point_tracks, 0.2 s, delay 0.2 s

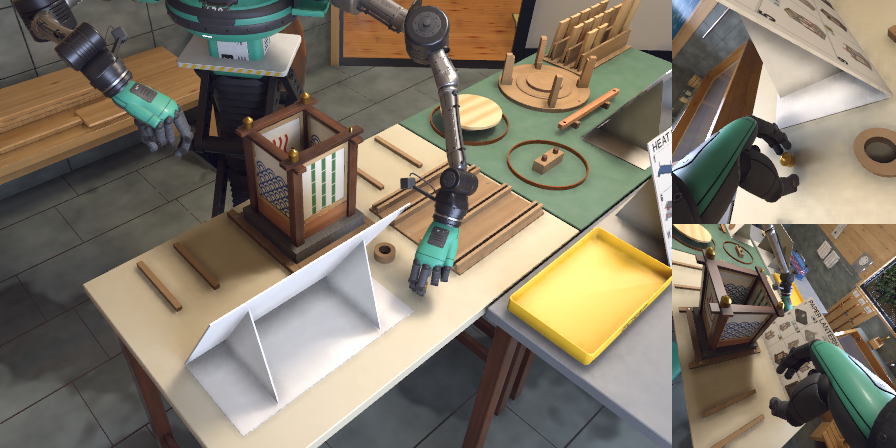R -312 -144 1137, -2 74 68, 99 11 -10, 34, tips 15 22 124, 24 71 125, 6 71 125, -10 40 66, -21 39 59. L 184 118 1301, -1 74 68, 45 -60 66, 36, tips 15 -21 124, 24 -72 125, 6 -72 126, -10 -40 66, -21 -39 60. Base. Camera 980, 1 -74 -67
0: (153.2, 87.3, 1.055)
1: (151.1, 143.4, 1.139)
2: (179.4, 146.4, 1.134)
3: (0.015, 0.022, 0.124)
4: (0.024, 0.071, 0.125)
5: (0.006, 0.071, 0.125)
6: (-0.010, 0.040, 0.066)
7: (-0.021, 0.039, 0.059)
10: (428.8, 237.9, 1.220)
11: (427.1, 270.2, 1.320)
12: (417.7, 287.8, 1.283)
13: (0.015, -0.021, 0.124)
14: (0.024, -0.072, 0.125)
15: (0.006, -0.072, 0.126)
16: (-0.010, -0.040, 0.066)
17: (-0.021, -0.039, 0.060)
base: (0.000, 0.000, 0.000)

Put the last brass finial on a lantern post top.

0: (153.2, 87.3, 1.055)
1: (151.2, 143.5, 1.139)
2: (179.3, 146.4, 1.134)
4: (0.024, 0.072, 0.125)
10: (428.7, 237.9, 1.220)
11: (424.6, 274.6, 1.310)
12: (420.1, 283.2, 1.292)
13: (0.017, -0.042, 0.121)
14: (0.022, -0.060, 0.123)
15: (0.004, -0.060, 0.122)
